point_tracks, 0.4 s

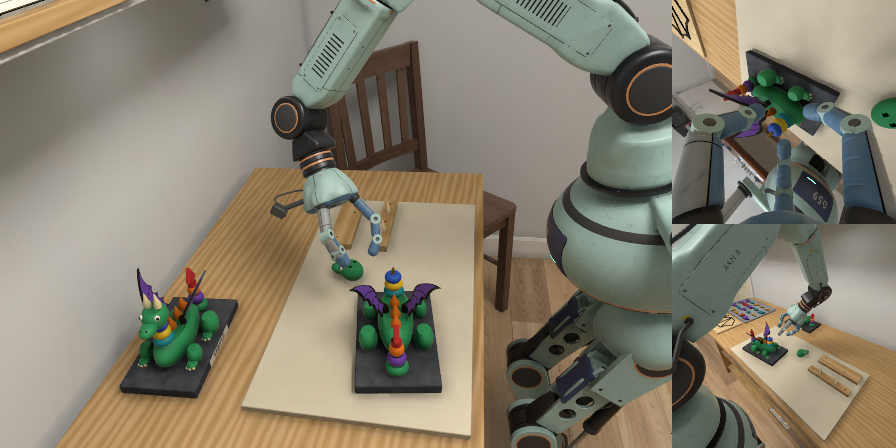R 28 53 936, 36 93 -6, 45 -11 89, 51, tips 0 -33 146, 29 17 147, -29 17 147. Base. Camera 684, -8 -84 -54
0: (325.9, 188.1, 0.943)
1: (342.4, 257.9, 0.904)
2: (360.1, 251.0, 0.967)
3: (0.000, -0.033, 0.146)
4: (0.029, 0.017, 0.147)
5: (-0.029, 0.017, 0.147)
base: (0.000, 0.000, 0.000)

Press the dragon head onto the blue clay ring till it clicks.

0: (335.3, 184.2, 0.961)
1: (357.5, 253.1, 0.962)
2: (343.9, 243.5, 1.028)
3: (0.000, -0.033, 0.147)
